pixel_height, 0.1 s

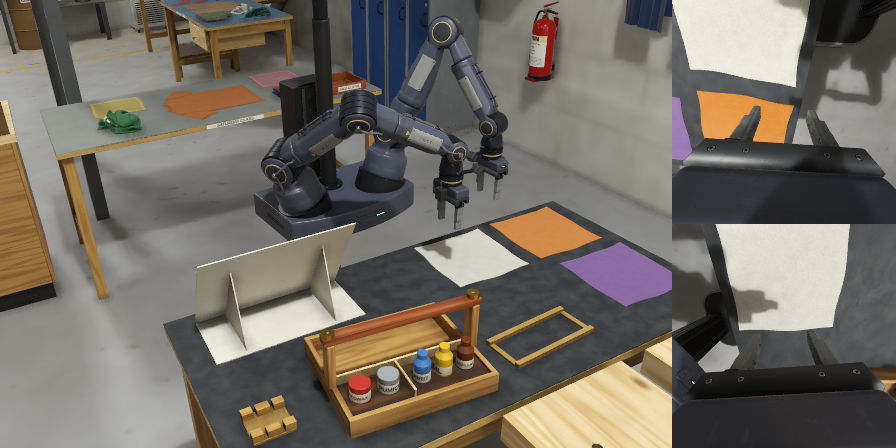R 294 913 1677, 0 100 0, 48 0 -88, 66. L 445 913 1857, 0 100 0, -51 0 86, 66. Base. Camera 1060, -2 48 88, 100 4 0

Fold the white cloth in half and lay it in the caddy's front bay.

R449218147501498500501 L487190147 B500501494
